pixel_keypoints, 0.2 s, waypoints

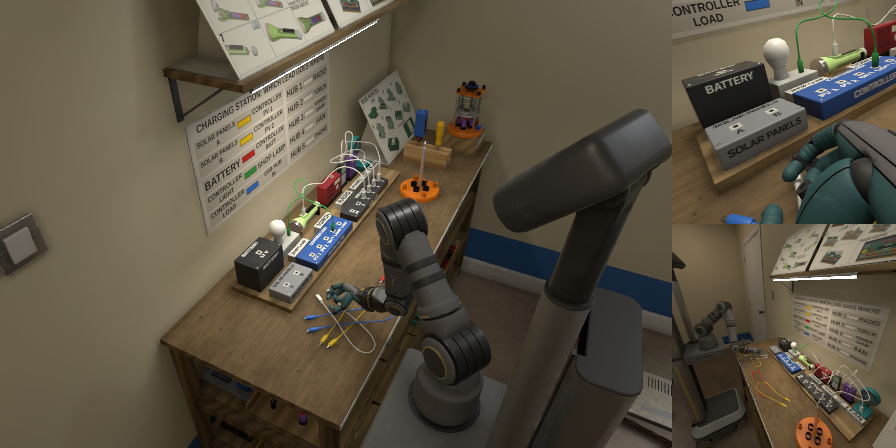R -23 221 1292, -82 53 20, -18 -59 79, 13, tips 14 21 90, 15 57 91, 6 37 62. Base. Camera 1002, 0 -80 -60

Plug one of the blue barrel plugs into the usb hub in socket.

R517593505482630508481621503t500502499i500498500m500500500 B500500500
